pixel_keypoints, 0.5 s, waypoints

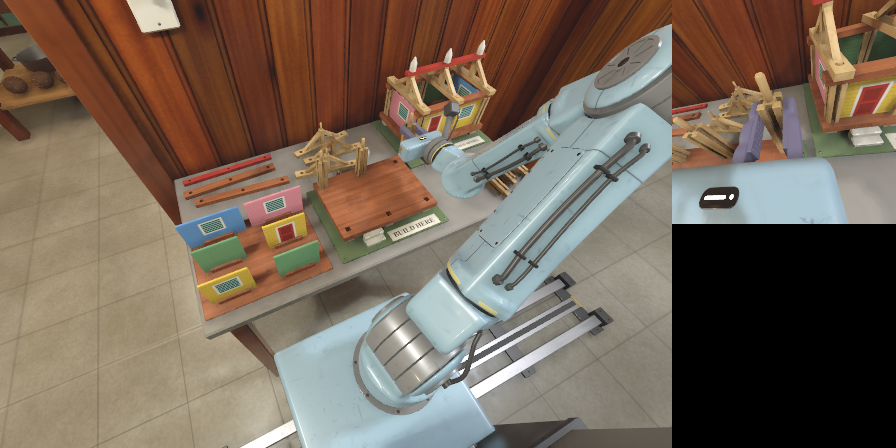R 192 -239 737, -42 -71 57, 91 -34 24, 21. Base. Camera 610, 0 -58 -81

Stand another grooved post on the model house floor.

R596408530565365524572361517 B500500500
